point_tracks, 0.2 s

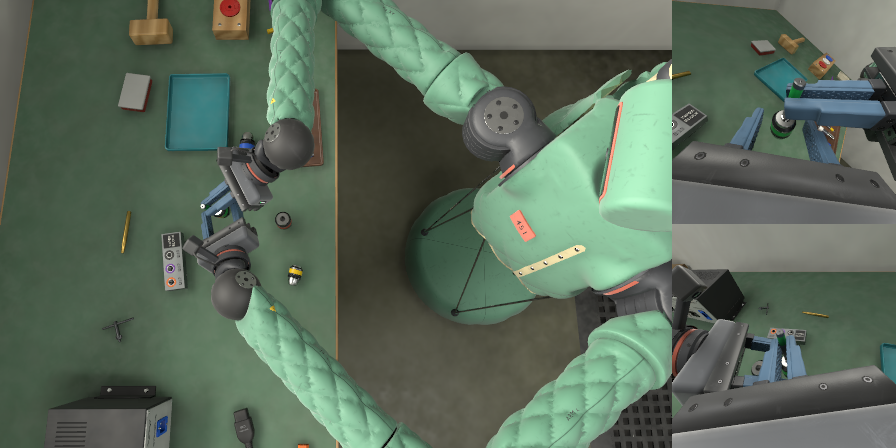R -240 -34 896, -76 50 41, -47 -86 18, 9. L -234 -27 941, -30 -72 63, 85 -49 -16, 56. Camera 1079, 1 -21 -98
0: (253.1, 171.1, 0.847)
1: (213.0, 211.7, 0.893)
2: (206.7, 198.8, 0.898)
10: (228.3, 254.6, 0.865)
11: (234.6, 199.9, 0.935)
12: (203.9, 218.7, 0.947)

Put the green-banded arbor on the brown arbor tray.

0: (253.0, 171.1, 0.847)
1: (212.0, 209.8, 0.894)
2: (207.5, 200.7, 0.897)
10: (228.1, 254.6, 0.865)
11: (226.2, 204.9, 0.938)
12: (211.8, 213.8, 0.943)
